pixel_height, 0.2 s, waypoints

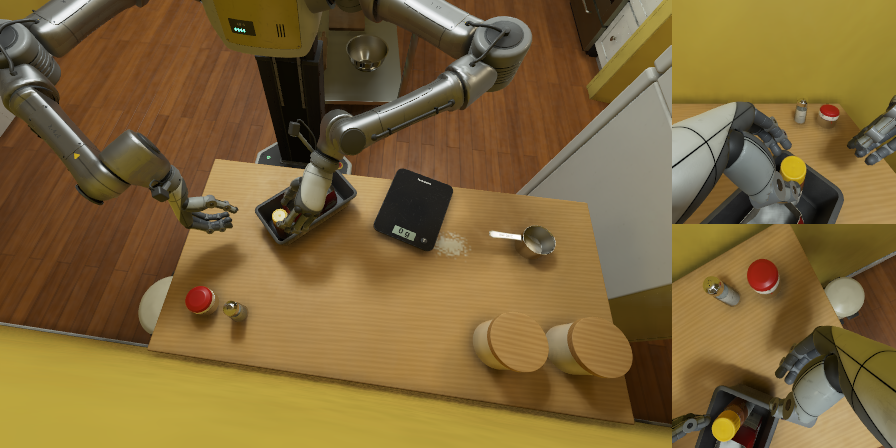R -252 678 328, 81 57 14, -49 79 -37, 27, tips 15 29 134, 25 72 135, 6 73 135, -11 73 131. L -120 676 338, -60 80 -3, -5 -1 100, 45, tips 14 -20 134, 25 -81 136, 6 -81 136, -11 -78 131. Camera 798, 0 91 41, 100 0 0

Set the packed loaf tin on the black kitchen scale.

R236215111499501500499t500500500i500500500m500499500r500500500 L291204137508480501490t500497500i499501500m500501500r500502500
